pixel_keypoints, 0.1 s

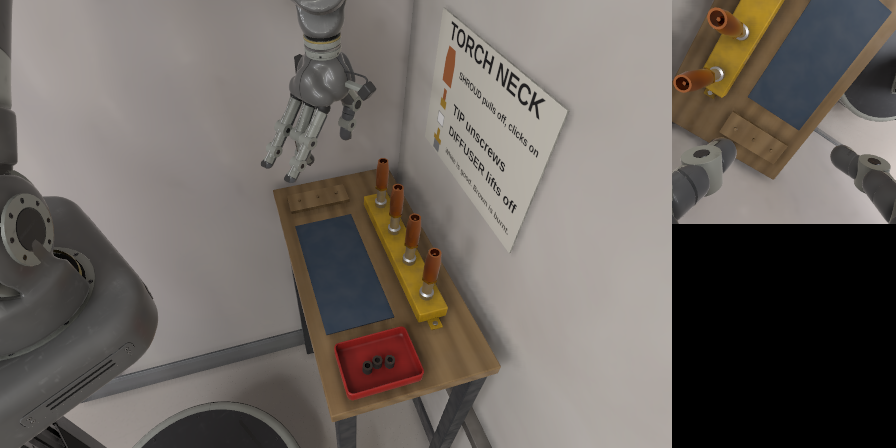R -16 -156 818, 3 69 72, -68 55 -50, 79, tips 0 -52 176, 30 122 159, 0 50 178, -30 123 159. Base. Camera 1611, -3 -69 -73

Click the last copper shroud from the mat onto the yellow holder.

done
